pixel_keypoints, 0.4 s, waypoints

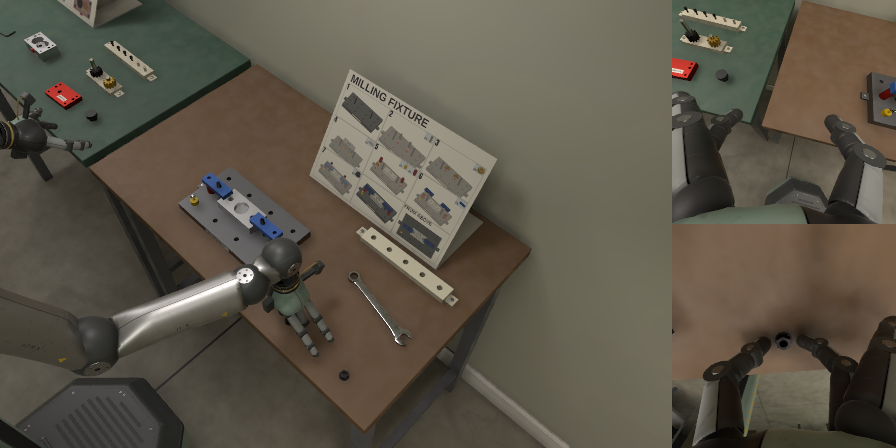R -101 203 1265, 0 60 80, 71 56 -43, 29, tips 0 -24 145, 23 102 130, 0 22 147, -23 103 128. L -639 -211 1376, 43 -14 89, 84 43 -33, 97, tips 0 58 145, 23 -99 133, 0 -56 147, -23 -102 129. Base. Camera 1158, 0 -59 -81

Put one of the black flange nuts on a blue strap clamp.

R449596501448630499459646503t500505500i500501499m500494500r500500501 L187366500t500500500i500496496m500500500r500501500 B500500500
